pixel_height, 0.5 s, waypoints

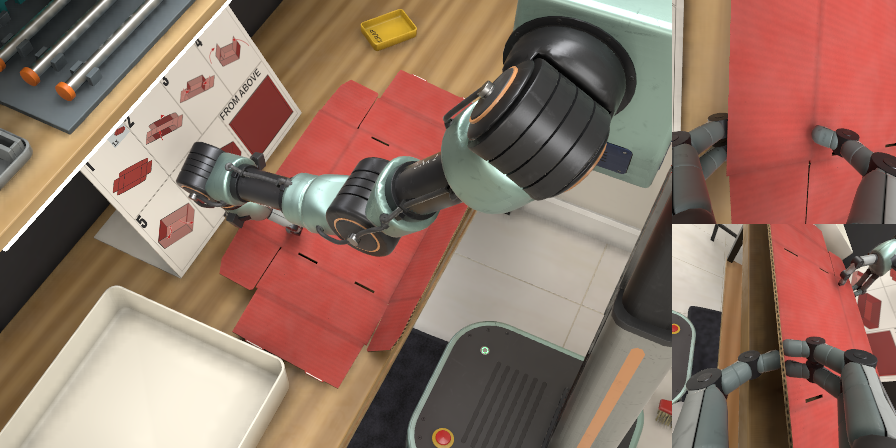R 159 1161 845, -80 53 -28, -60 -70 38, 0, tips 0 -9 129, 12 5 130, -12 6 130. L -167 1162 797, 33 92 20, 87 -21 -45, 52, tips 0 35 133, 12 -34 134, -12 -35 134. Base. Camera 1202, -4 82 56, 100 5 0

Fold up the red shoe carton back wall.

R461195041500500500507t500494500i500505500m500505501 L274224040500500500499t500500500i500500499m500500500 B500500500
